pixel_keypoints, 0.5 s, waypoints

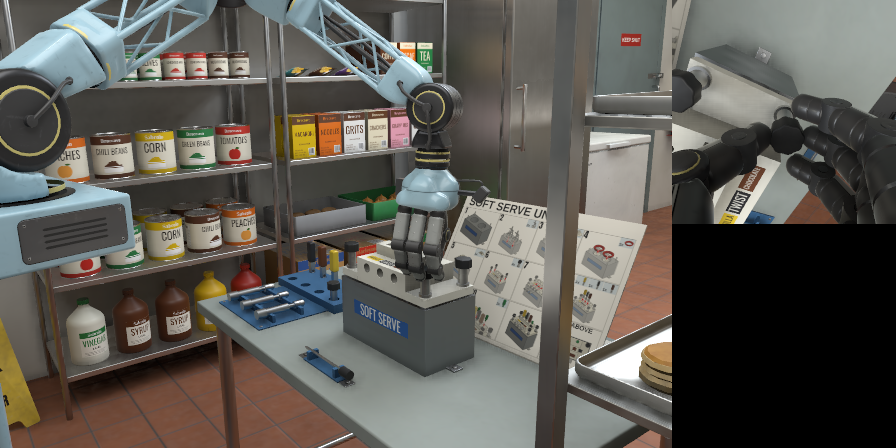R 162 74 1058, -2 98 21, -53 17 -83, 26, tips 0 -23 176, 30 15 176, 0 26 179, -30 14 176. Base. Camera 527, -3 -97 -23

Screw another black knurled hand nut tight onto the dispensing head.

R593456497598551496580559500t500500499i500501499m500501500r500500500 B500500500
